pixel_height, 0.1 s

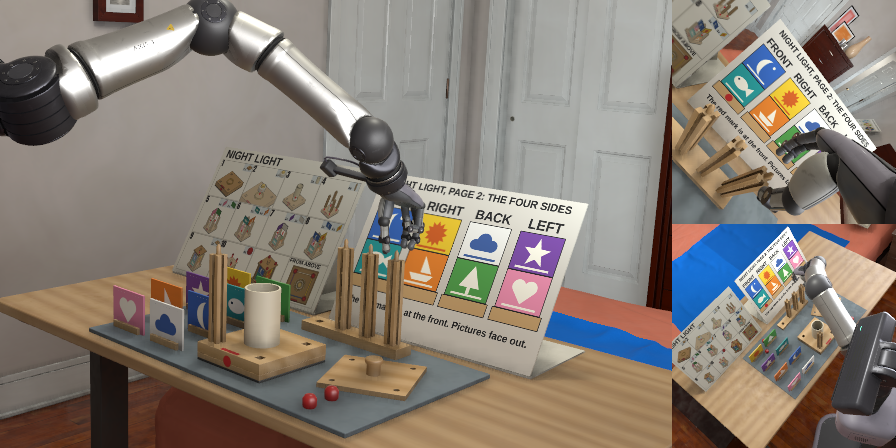R 112 333 1517, -1 100 0, 67 0 74, 42, tips 13 12 104, 20 66 106, 5 66 105, -8 34 55. Base. Camera 526, 1 20 98, 100 -4 0

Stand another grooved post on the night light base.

R396248185500500500493t500505500i500495499m500495500r500500499 B500500500
